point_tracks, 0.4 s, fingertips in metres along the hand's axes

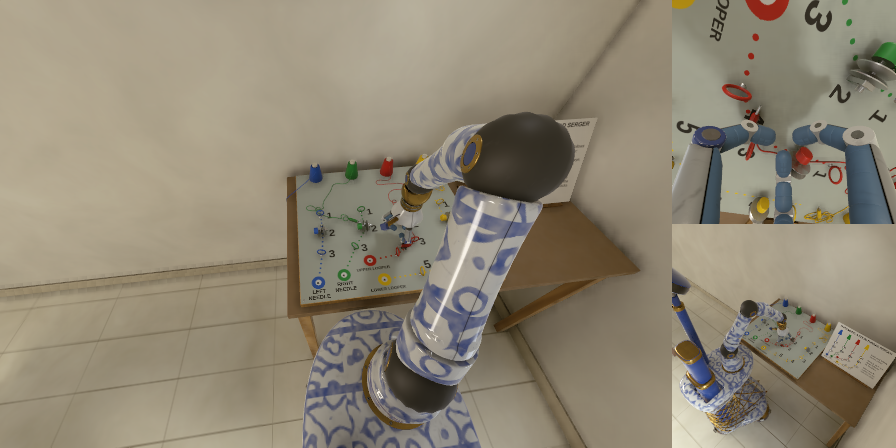R 210 24 796, 2 53 85, -10 -84 53, 22, tips 0 -19 133, 17 9 133, -17 9 132. Base. Head -6 51. Camera 1456, 0 -62 -78
0: (407.4, 209.2, 0.694)
1: (400.3, 235.9, 0.785)
2: (397.3, 225.0, 0.807)
3 thumb: (0.000, -0.019, 0.133)
4 index: (0.017, 0.009, 0.133)
5 middle: (-0.017, 0.009, 0.132)
base: (0.000, 0.000, 0.000)
head: (-0.113, 0.897)

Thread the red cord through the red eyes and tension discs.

0: (407.5, 209.0, 0.692)
1: (401.1, 235.6, 0.783)
2: (397.6, 225.5, 0.804)
3 thumb: (0.000, -0.016, 0.133)
4 index: (0.015, 0.008, 0.132)
5 middle: (-0.015, 0.008, 0.132)
head: (-0.111, 0.897)
